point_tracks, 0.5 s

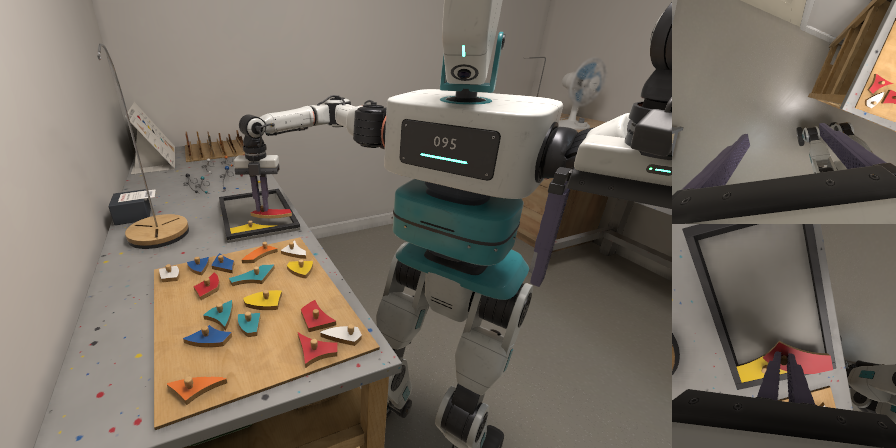R -239 -56 1202, 2 89 46, 100 0 -4, 12. L 300 79 409, 2 89 46, -78 -28 57, 128. Base. Camera 573, -2 -89 -46
0: (256.8, 170.5, 1.147)
1: (256.3, 205.9, 1.202)
2: (266.2, 205.8, 1.201)
10: (647.3, 193.8, 0.354)
11: (534.6, 271.0, 0.451)
12: (696.2, 323.3, 0.368)
base: (0.000, 0.000, 0.000)

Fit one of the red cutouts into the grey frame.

0: (257.6, 173.3, 1.153)
1: (258.9, 208.3, 1.209)
2: (265.1, 208.3, 1.208)
10: (647.0, 193.7, 0.355)
11: (534.4, 270.8, 0.451)
12: (695.9, 323.1, 0.368)
